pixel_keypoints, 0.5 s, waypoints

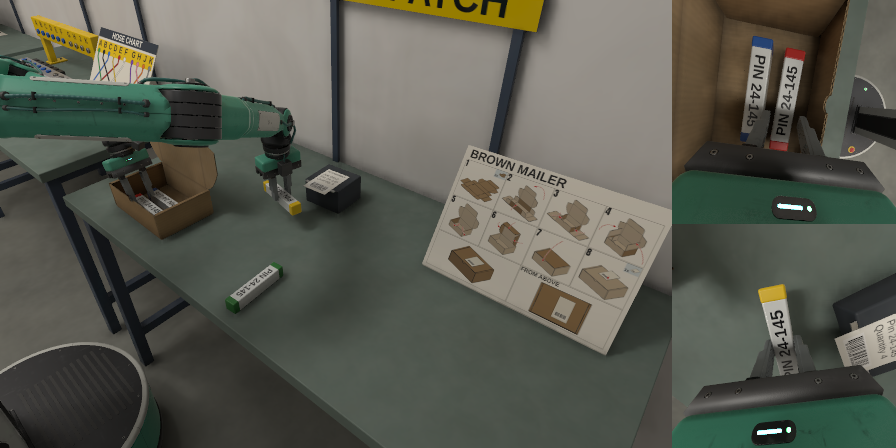R -148 -83 1266, 1 80 60, 81 -36 46, 29. L -543 -80 1310, 26 89 36, -68 44 -59, 41. Base. Camera 758, -1 -81 -59

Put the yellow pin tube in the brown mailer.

R411379420410448424424439424 L274351479282422477304408481 B500500500
